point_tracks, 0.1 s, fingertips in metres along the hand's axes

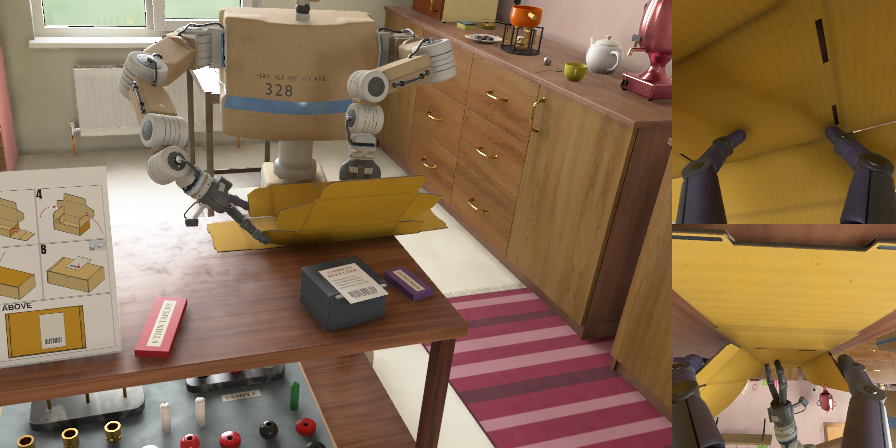R -171 -4 1487, 70 48 52, -33 -44 84, 126, tips 0 -94 132, 0 72 147. L 45 0 1537, -7 99 15, 100 7 2, 93, tips 0 57 146, 0 -53 147. Base. Camera 1497, 6 -89 -44
0: (213.0, 193.6, 1.424)
1: (264.8, 236.4, 1.426)
2: (249.4, 207.2, 1.548)
3 thumb: (0.000, -0.094, 0.132)
4 index: (0.000, 0.072, 0.147)
10: (359.4, 170.0, 1.519)
11: (380.0, 224.9, 1.538)
12: (330.2, 221.2, 1.536)
13 thumb: (0.000, 0.057, 0.146)
14 index: (0.000, -0.053, 0.147)
base: (0.000, 0.000, 0.000)

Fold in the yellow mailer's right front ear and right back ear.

0: (214.5, 192.9, 1.425)
1: (266.4, 235.5, 1.427)
2: (250.6, 206.5, 1.549)
3 thumb: (0.000, -0.090, 0.135)
4 index: (0.000, 0.062, 0.150)
10: (359.0, 173.6, 1.523)
11: (380.7, 228.3, 1.543)
12: (328.9, 224.5, 1.541)
13 thumb: (0.000, 0.058, 0.147)
14 index: (0.000, -0.057, 0.147)
